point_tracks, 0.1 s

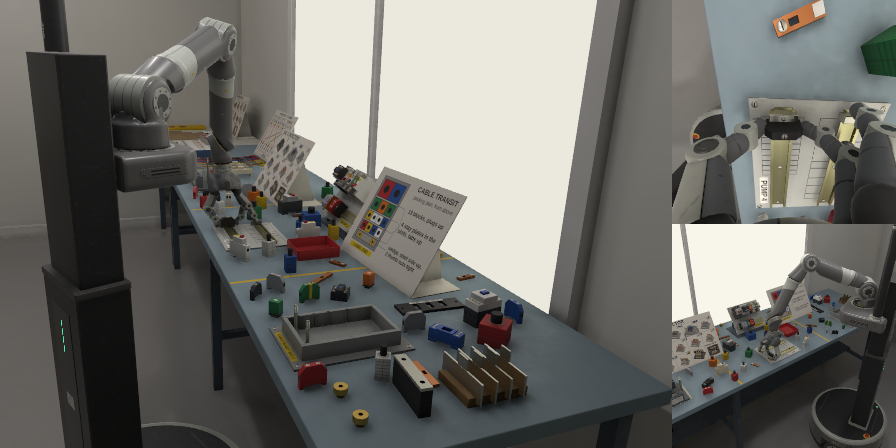R -381 -14 1988, 2 95 31, 93 -14 35, 43, tips 0 -35 175, 30 94 176, 0 31 178, -30 95 177. Base. Camera 608, 3 -96 -29
0: (223.7, 185.9, 1.950)
1: (217.6, 220.3, 1.977)
2: (235.4, 217.9, 1.999)
3: (0.000, -0.035, 0.175)
4: (0.030, 0.094, 0.176)
5: (0.000, 0.031, 0.178)
6: (-0.030, 0.095, 0.177)
base: (0.000, 0.000, 0.000)

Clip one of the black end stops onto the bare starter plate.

0: (223.7, 187.9, 1.953)
1: (219.8, 221.9, 1.982)
2: (233.4, 220.1, 1.998)
3: (0.000, -0.010, 0.167)
4: (0.030, 0.095, 0.177)
5: (0.000, -0.006, 0.163)
